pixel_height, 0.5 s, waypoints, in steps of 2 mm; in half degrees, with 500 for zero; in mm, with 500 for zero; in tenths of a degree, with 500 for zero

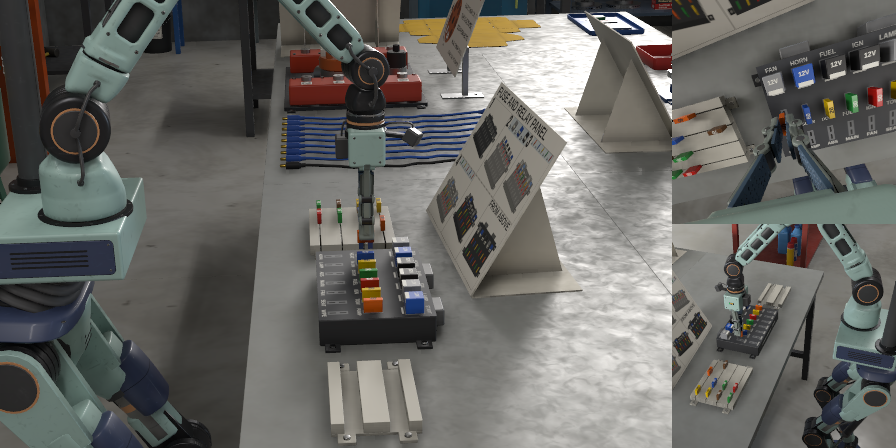R 35 661 1719, -1 100 0, 3 0 -100, 8. Base. Camera 1558, -1 36 93, 100 3 0

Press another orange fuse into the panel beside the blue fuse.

R364240435500500500492
